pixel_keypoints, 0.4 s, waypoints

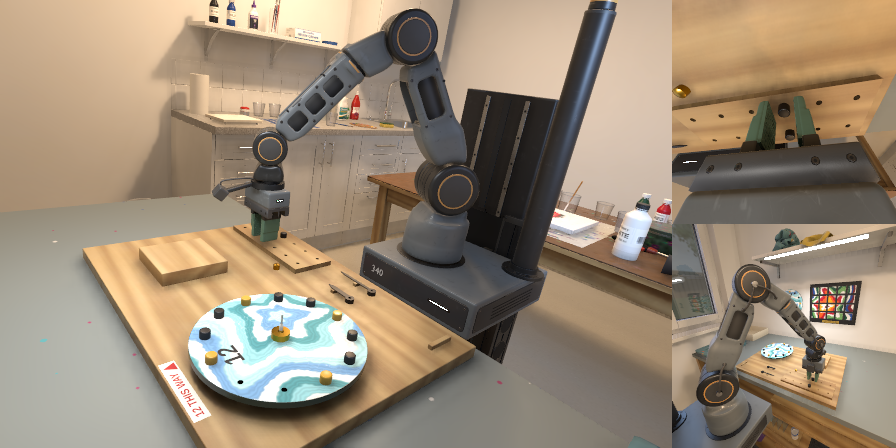R -155 18 921, -12 93 34, -65 -33 69, 26. Base. Camera 393, 12 -93 -33

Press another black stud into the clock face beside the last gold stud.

R432434501431516511426512492 B500500500
